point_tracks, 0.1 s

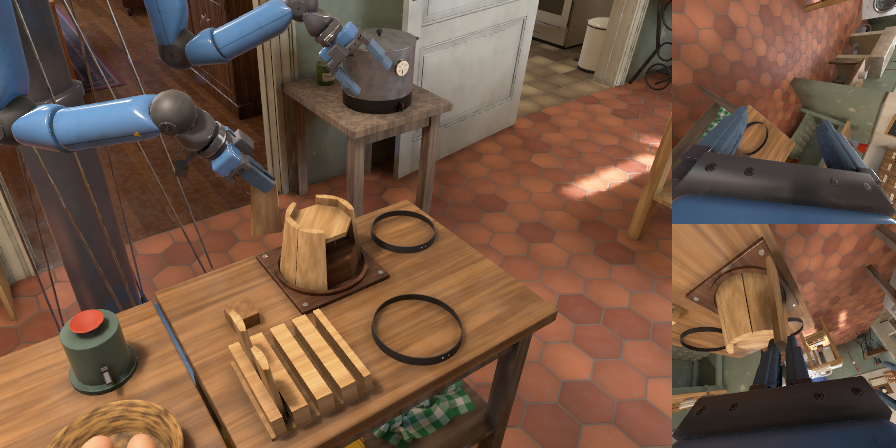R -137 -82 1063, 60 46 65, -27 -65 71, 12. L 81 -346 1291, 71 63 33, 66 -42 -62, 94. Base. Camera 743, -1 -82 -58
0: (218.3, 146.2, 0.985)
1: (265.5, 185.7, 1.052)
2: (262.6, 175.8, 1.075)
10: (333.5, 37.6, 1.252)
11: (387.3, 60.6, 1.256)
12: (353.1, 89.3, 1.326)
base: (0.000, 0.000, 0.000)

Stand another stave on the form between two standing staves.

0: (240.0, 140.5, 1.012)
1: (282.2, 174.5, 1.093)
2: (278.6, 168.9, 1.107)
10: (333.7, 37.7, 1.252)
11: (387.5, 60.7, 1.256)
12: (353.3, 89.4, 1.326)
